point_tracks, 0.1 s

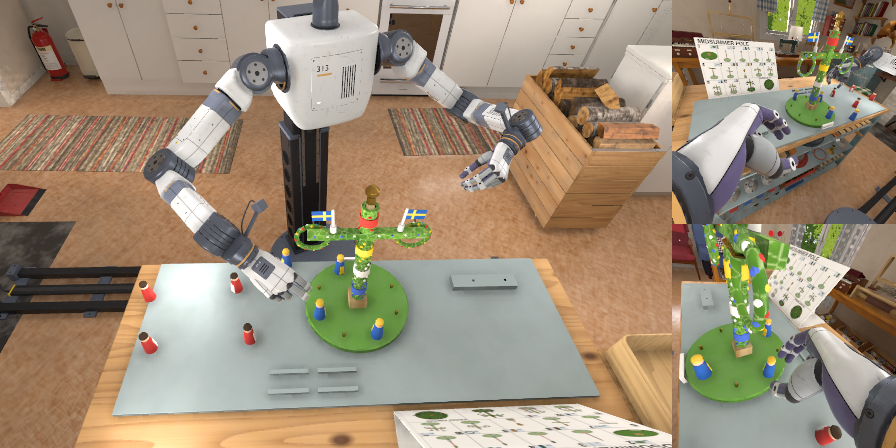R -90 143 890, 36 47 81, 72 41 -56, 38, tips 15 20 125, 23 74 125, 6 73 126, -10 40 66, -21 39 59. L 364 -124 1072, -74 48 47, 8 -63 78, 36, tips 15 -21 125, 24 -73 125, 6 -72 125, -10 -40 66, -22 -39 59. Base. Camera 891, 4 -69 -72
0: (270.4, 264.9, 0.793)
1: (287.9, 278.4, 0.906)
2: (304.5, 290.8, 0.874)
3: (0.015, 0.020, 0.125)
4: (0.023, 0.074, 0.125)
5: (0.006, 0.073, 0.126)
6: (-0.010, 0.040, 0.066)
7: (-0.021, 0.039, 0.059)
10: (505.9, 154.6, 1.016)
11: (463.3, 173.5, 1.094)
12: (466.9, 184.2, 1.050)
13: (0.015, -0.021, 0.125)
14: (0.024, -0.073, 0.125)
15: (0.006, -0.072, 0.125)
16: (-0.010, -0.040, 0.066)
17: (-0.022, -0.039, 0.059)
base: (0.000, 0.000, 0.000)

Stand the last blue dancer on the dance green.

0: (259.5, 244.9, 0.823)
1: (277.0, 263.2, 0.933)
2: (292.3, 274.7, 0.899)
5: (0.006, 0.074, 0.126)
6: (-0.010, 0.040, 0.065)
7: (-0.021, 0.040, 0.059)
10: (505.8, 154.5, 1.016)
11: (463.2, 173.3, 1.094)
12: (466.8, 184.1, 1.050)
13: (0.015, -0.022, 0.125)
17: (-0.021, -0.039, 0.059)
